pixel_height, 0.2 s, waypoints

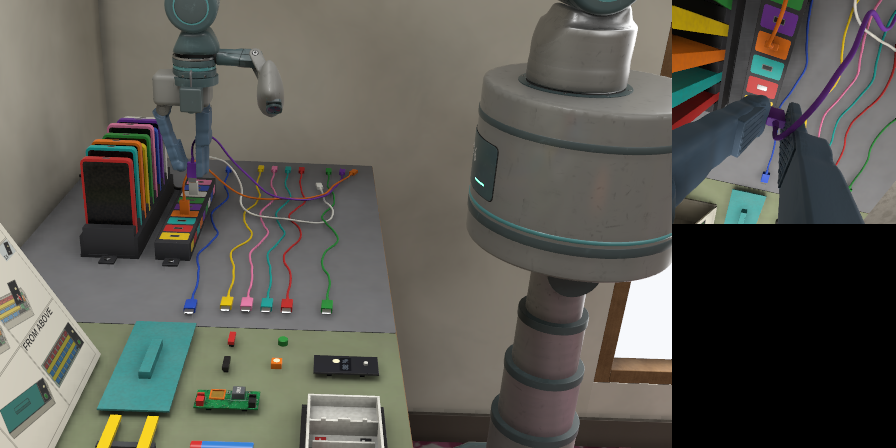R -199 406 1117, -1 100 0, 100 1 1, 15. Base. Camera 539, 2 40 91, 100 -4 0

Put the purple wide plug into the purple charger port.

R210151145501500498486 B500500500
